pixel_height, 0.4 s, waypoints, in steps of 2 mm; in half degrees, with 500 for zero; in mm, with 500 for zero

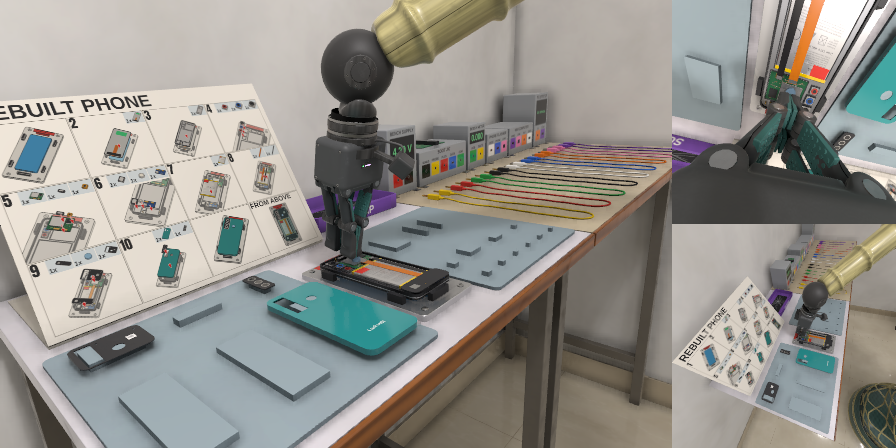R -5 214 617, -14 98 13, -70 0 -72, 0. Camera 1140, -2 29 96, 100 7 0

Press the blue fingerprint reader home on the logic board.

R343248457501500501501
